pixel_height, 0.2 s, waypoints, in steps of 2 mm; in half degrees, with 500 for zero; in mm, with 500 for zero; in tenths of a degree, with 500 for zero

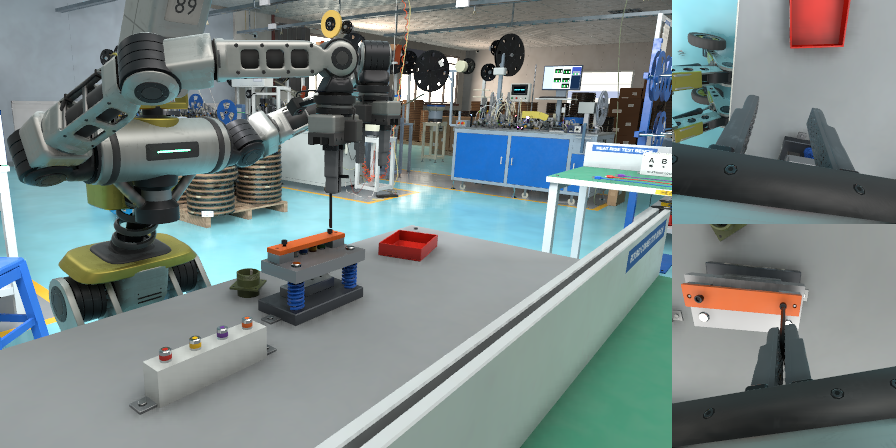R -1 144 870, 0 100 0, 38 0 92, 5. L 78 121 1092, 0 100 0, 76 0 -65, 50. Base. Camera 1143, 1 24 97, 100 -2 0

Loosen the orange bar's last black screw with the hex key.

R331185499500560500495 L370158511 B500500500
